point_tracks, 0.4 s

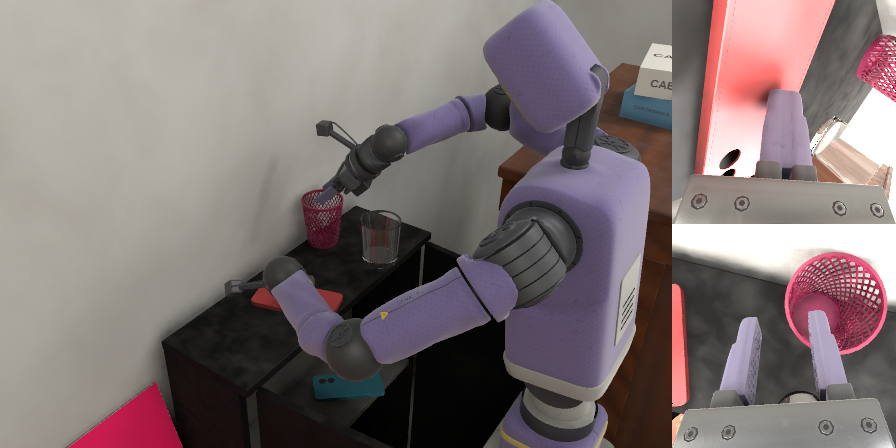R -19 -61 1335, -64 46 61, 30 -58 76, 31. L -76 121 1268, 4 22 98, 4 -98 21, 0. Camera 1584, -1 -85 -52
0: (366.8, 159.2, 1.262)
1: (321.1, 198.7, 1.316)
2: (329.2, 184.2, 1.354)
10: (286.2, 280.1, 1.151)
11: (293.9, 283.5, 1.270)
12: (293.3, 294.3, 1.265)

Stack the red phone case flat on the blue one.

0: (366.7, 159.2, 1.262)
1: (321.0, 198.7, 1.316)
2: (329.1, 184.2, 1.354)
10: (316.4, 281.5, 1.151)
11: (321.8, 285.0, 1.270)
12: (321.3, 296.1, 1.265)
